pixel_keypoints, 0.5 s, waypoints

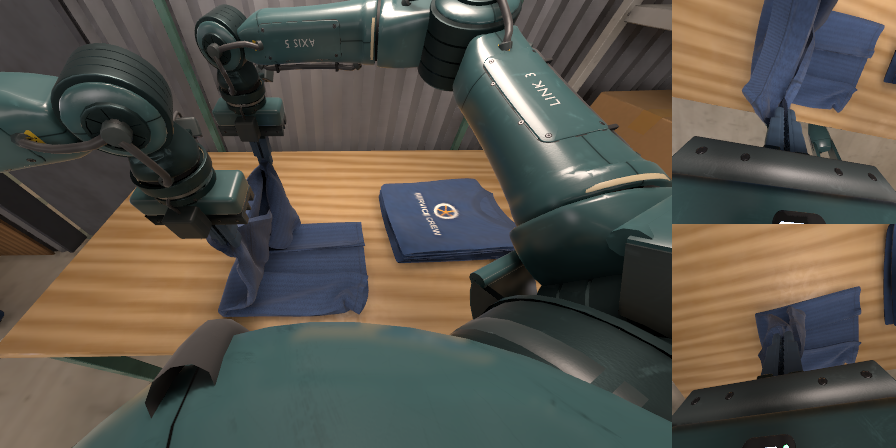R -150 -136 485, 0 55 83, 100 0 1, 3. L -161 22 348, 0 54 84, 100 -1 0, 3. Base. Head -26 49. Camera 1322, 0 -66 -75

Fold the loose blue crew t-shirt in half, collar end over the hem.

R402319499419403500427403500 L336440499393521499375521499 B493485500
